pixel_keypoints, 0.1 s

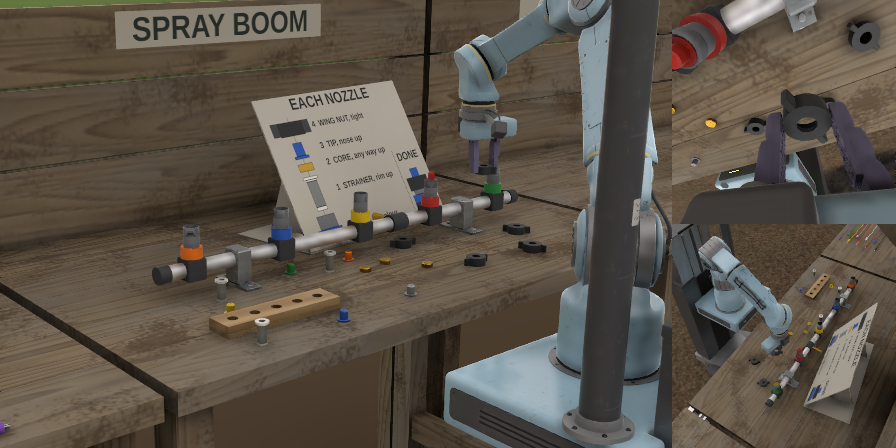R 264 -110 1926, 0 96 26, 87 -13 47, 34. Base. Camera 1375, 1 -96 -27

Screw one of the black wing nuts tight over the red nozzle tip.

R613307502602402503621399501 B500500500
